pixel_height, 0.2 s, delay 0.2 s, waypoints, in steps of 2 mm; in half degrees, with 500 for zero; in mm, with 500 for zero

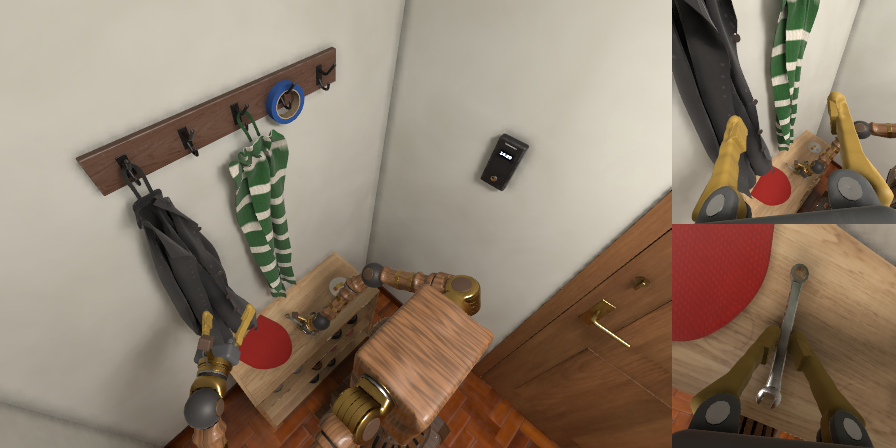R -137 1495 596, -44 86 27, 52 0 85, 12. L -249 784 339, 1 13 99, 96 -29 3, 100. Camera 2155, 1 79 62, 100 -1 0

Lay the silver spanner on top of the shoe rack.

R301324330500500501488 L228313685500500500500
